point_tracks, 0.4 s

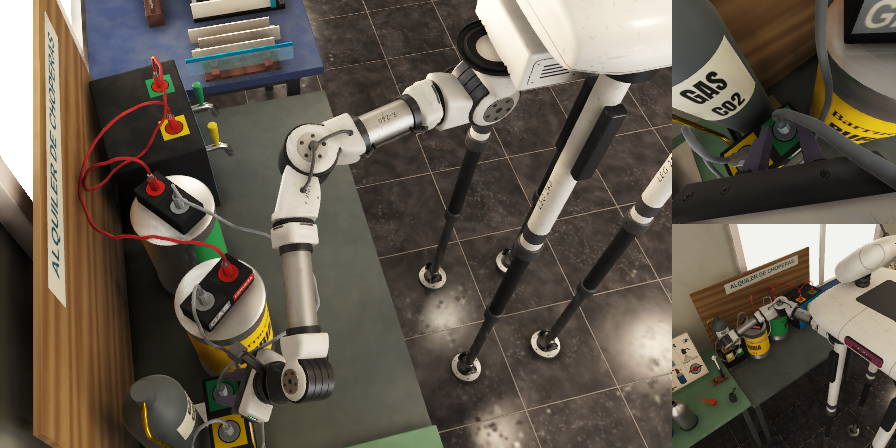R -191 292 1142, -67 24 71, 24 -82 51, 33. Base. Camera 1305, 0 -52 -85
0: (267.1, 383.3, 1.057)
1: (221.9, 402.4, 1.128)
2: (231.9, 373.6, 1.155)
base: (0.000, 0.000, 0.000)

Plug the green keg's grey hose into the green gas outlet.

0: (311.6, 377.6, 1.036)
1: (264.1, 399.7, 1.107)
2: (272.1, 370.1, 1.135)
